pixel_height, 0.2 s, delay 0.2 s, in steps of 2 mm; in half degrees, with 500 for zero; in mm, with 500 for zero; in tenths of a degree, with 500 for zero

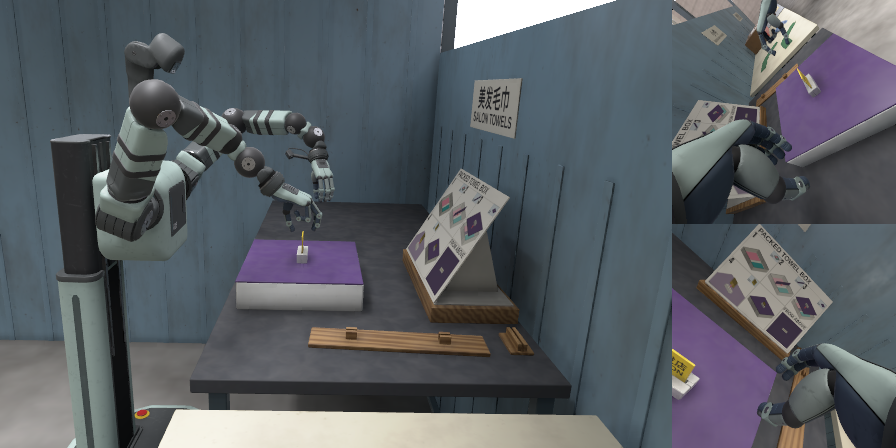R -70 328 1203, 16 98 12, 98 -15 -9, 41, tips 12 12 105, 20 66 105, 5 66 105, -9 34 55. L -41 331 1566, 0 100 0, -37 0 93, 37, tips 13 -15 104, 18 -64 105, 3 -64 105, -11 -64 102. Base. Camera 1329, 1 26 97, 100 -3 0

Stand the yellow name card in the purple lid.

done
